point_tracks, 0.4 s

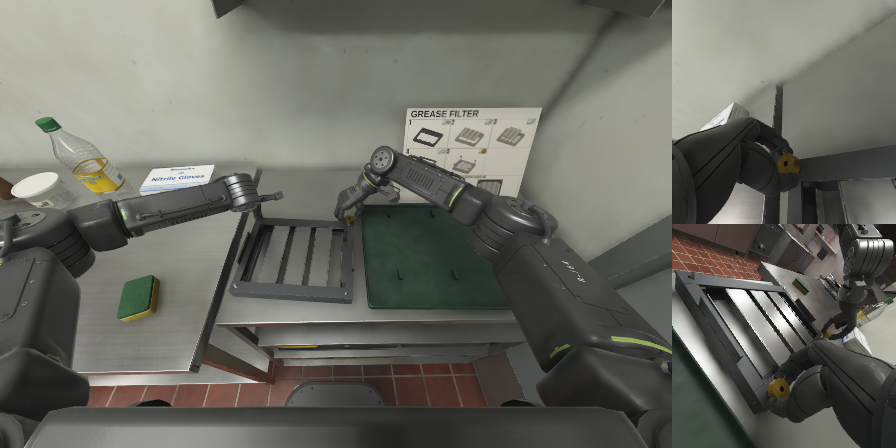R 39 -14 671, 0 63 78, -97 19 -15, 19, tips 12 22 104, 20 53 105, 5 53 105, -9 36 47, -18 35 43. L -238 -27 683, 0 63 77, 43 70 -57, 19, tips 11 -23 105, 20 -55 105, 6 -56 105, -8 -36 47, -18 -36 43. Base. Head 0 50. Camera 573, 0 -63 -77
0: (350.1, 188.1, 0.578)
1: (354.4, 217.0, 0.674)
2: (341.8, 219.5, 0.668)
3: (0.012, 0.022, 0.104)
4: (0.020, 0.053, 0.105)
5: (0.005, 0.053, 0.105)
6: (-0.009, 0.036, 0.047)
7: (-0.018, 0.035, 0.043)
10: (244.8, 183.8, 0.591)
11: (258.7, 218.5, 0.672)
12: (255.6, 209.8, 0.695)
13: (0.011, -0.023, 0.105)
14: (0.020, -0.055, 0.105)
15: (0.006, -0.056, 0.105)
16: (-0.008, -0.036, 0.047)
17: (-0.018, -0.036, 0.043)
base: (0.000, 0.000, 0.000)
head: (0.000, 0.880)

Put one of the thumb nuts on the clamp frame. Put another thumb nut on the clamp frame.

0: (350.6, 189.1, 0.577)
1: (352.5, 218.4, 0.672)
2: (344.7, 219.9, 0.669)
3: (0.015, 0.041, 0.099)
4: (0.018, 0.043, 0.102)
5: (0.005, 0.046, 0.102)
10: (245.4, 184.5, 0.589)
11: (258.6, 217.5, 0.675)
12: (256.7, 212.1, 0.688)
13: (0.014, -0.042, 0.099)
14: (0.018, -0.044, 0.102)
15: (0.006, -0.048, 0.103)
16: (-0.009, -0.037, 0.047)
